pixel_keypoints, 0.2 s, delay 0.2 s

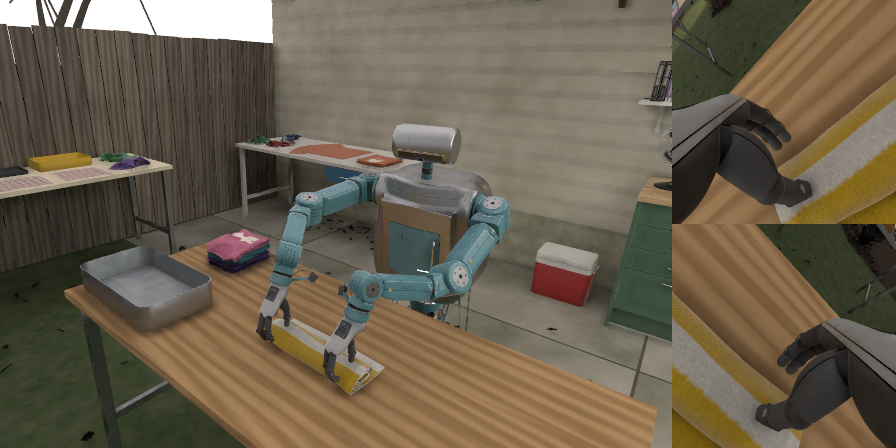R -166 305 1252, 10 87 49, -60 45 -66, 52, tips 15 13 124, 21 80 125, 4 80 125. L 16 363 1108, 12 87 48, 66 -43 62, 52, tips 15 -14 125, 21 -80 125, 4 -80 125. Base. Camera 1576, 2 -94 -34

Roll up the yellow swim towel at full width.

R434616506450652505436672511t500500500i500500500m500501500 L499668504513705504497730510t500500500i500500500m500499500 B500500500
